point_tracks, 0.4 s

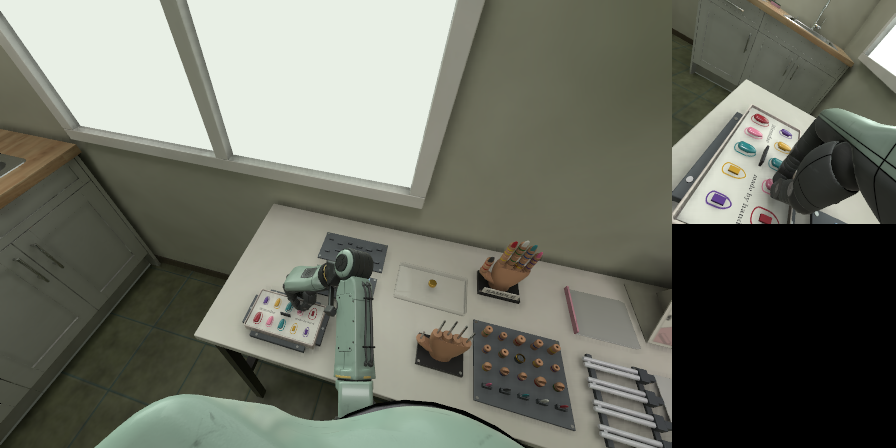R -101 231 864, -9 72 69, -92 -32 22, 0, tips 20 48 149, 23 62 150, 8 52 81, -14 49 72. Base. Head 41 49. Camera 847, 0 -66 -75
0: (300.0, 279.4, 0.781)
1: (302.7, 305.7, 0.862)
2: (296.4, 303.0, 0.866)
3: (0.020, 0.048, 0.149)
4: (0.023, 0.062, 0.150)
5: (0.008, 0.052, 0.081)
6: (-0.014, 0.049, 0.072)
base: (0.000, 0.000, 0.000)
head: (0.719, 0.848)

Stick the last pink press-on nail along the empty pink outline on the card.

0: (299.6, 280.4, 0.779)
1: (302.8, 306.0, 0.862)
2: (296.5, 303.3, 0.866)
3: (0.020, 0.055, 0.146)
4: (0.024, 0.056, 0.148)
5: (0.008, 0.052, 0.080)
6: (-0.014, 0.050, 0.071)
head: (0.717, 0.849)
